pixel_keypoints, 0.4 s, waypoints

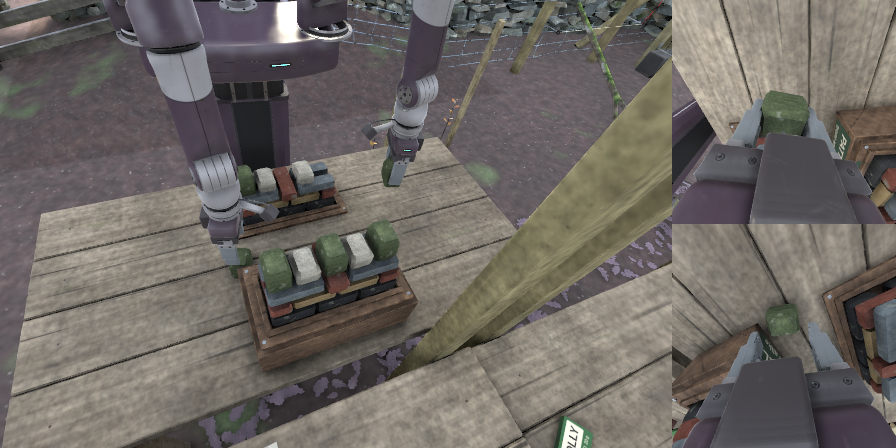R -220 45 715, -9 60 80, -5 -80 60, 67. L 145 -135 840, -8 60 79, 7 80 -60, 57. Base. Camera 1513, 8 -61 -79

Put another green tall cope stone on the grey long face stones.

R389484513396561511402511511 L498327472499403481490377470 B500500500
